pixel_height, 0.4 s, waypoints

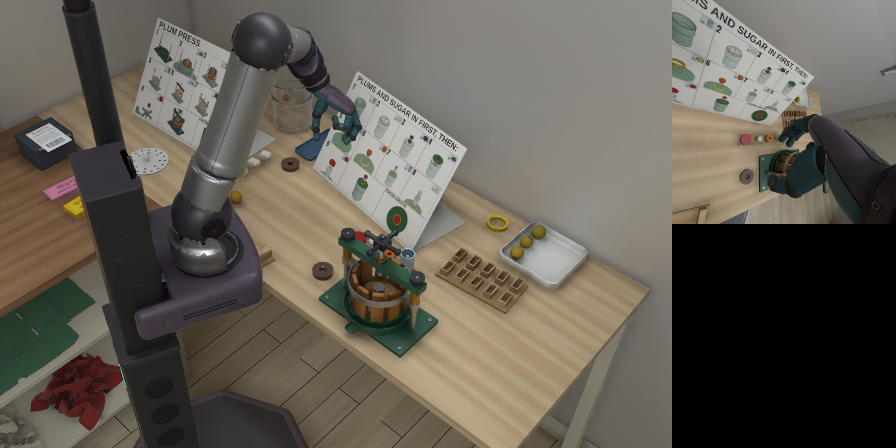R 2 1071 1436, -15 96 -24, 97 19 15, 52, tips 15 13 125, 24 80 125, 7 81 125, -10 41 66, -21 39 60. Base. Camera 1391, 1 68 73, 100 -1 0

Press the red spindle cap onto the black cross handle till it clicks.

R329122331516509488499t500500500i500500500m500500500r500500500l500500500 B500500500
